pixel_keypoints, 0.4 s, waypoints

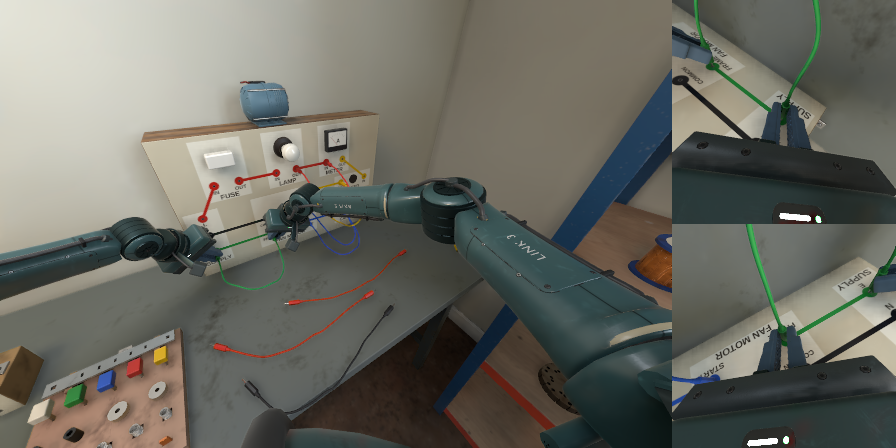R -183 33 664, -55 43 71, -79 0 -61, 10. L -322 83 596, 15 27 95, -73 68 -8, 10. Base. Head -14 35. Camera 495, 0 -82 -57

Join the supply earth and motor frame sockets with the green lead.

R451483524439509519432509529 L341525531373541527379533526 B499500500 E499500
